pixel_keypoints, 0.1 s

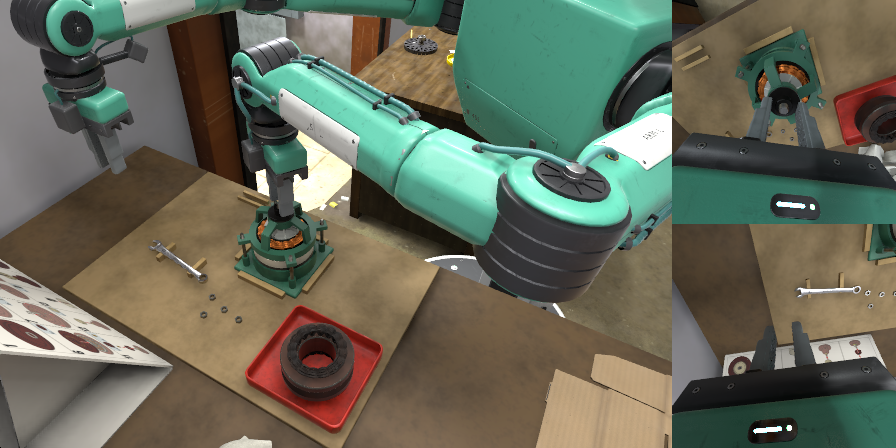R -342 -95 713, -2 72 70, 87 35 -34, 20. L -85 -37 724, -1 72 69, 46 62 -63, 30. Base. Camera 1446, 2 -72 -69

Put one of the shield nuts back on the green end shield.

R247299500266400500286412501 L442352479 B500500500
